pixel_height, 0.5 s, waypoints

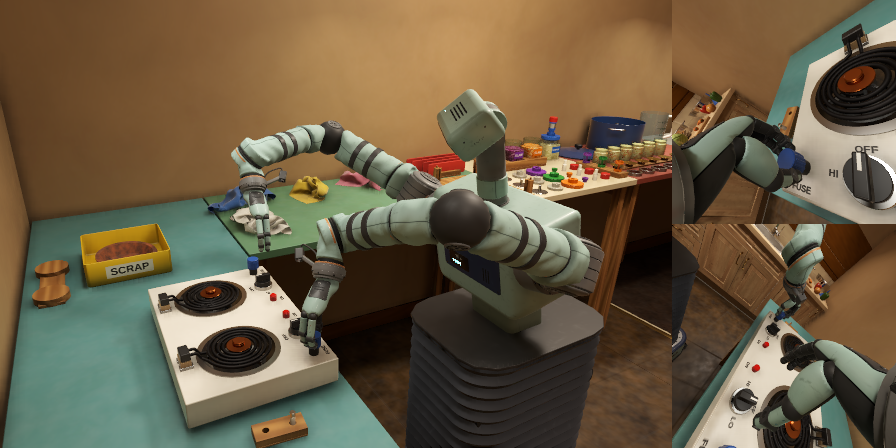R -168 479 1089, 0 100 -1, 21 -1 -98, 70, tips 12 -2 105, 20 81 106, 6 80 105. L -38 565 819, -1 100 0, 29 0 96, 20, tips 10 -21 104, 21 -54 105, 5 -55 105. Base. Camera 663, 0 37 93, 100 -1 0

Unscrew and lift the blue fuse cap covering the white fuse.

R262239184t500500500m500500500 L312337099500524500514t502507499i500492500m500492500 B500500500
